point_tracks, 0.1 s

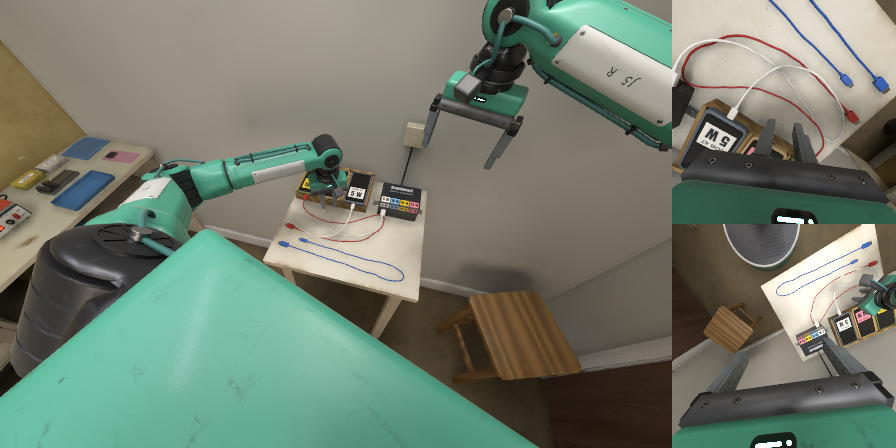R 230 -141 474, 0 60 80, -84 -44 33, 110. L -24 -68 829, 1 59 81, -98 15 -10, 26. Camera 1509, 0 -59 -80
0: (487.2, 82.7, 0.377)
1: (492.0, 161.2, 0.452)
2: (423.7, 137.6, 0.495)
10: (326.5, 175.8, 0.732)
11: (320.9, 203.6, 0.826)
12: (334.5, 201.6, 0.831)

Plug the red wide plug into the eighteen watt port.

0: (488.1, 82.9, 0.378)
1: (492.6, 161.4, 0.453)
2: (424.3, 137.7, 0.495)
10: (311.4, 178.2, 0.728)
11: (308.1, 207.7, 0.817)
12: (320.5, 202.5, 0.831)
